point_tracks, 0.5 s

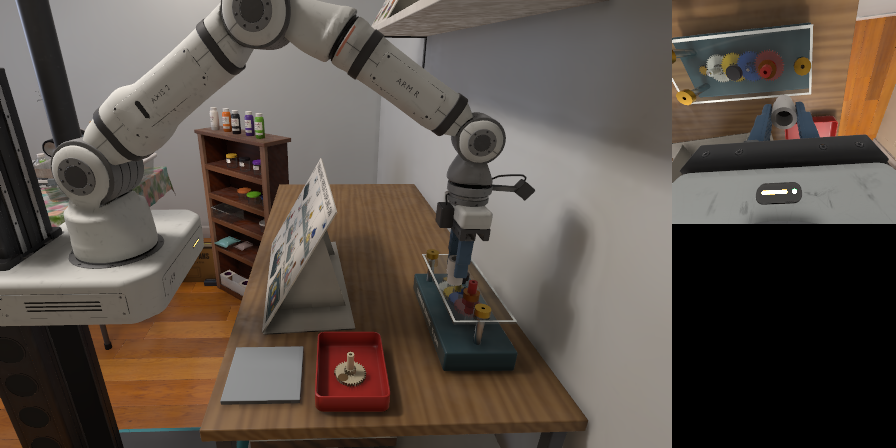R 214 73 695, -2 92 39, 1 39 -92, 31. Base. Camera 1324, 1 -92 -39
0: (466.2, 200.1, 0.648)
1: (452.1, 257.3, 0.718)
2: (460.7, 271.4, 0.671)
base: (0.000, 0.000, 0.000)

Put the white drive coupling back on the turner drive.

0: (486.6, 197.5, 0.671)
1: (473.9, 256.8, 0.728)
2: (477.9, 262.4, 0.709)
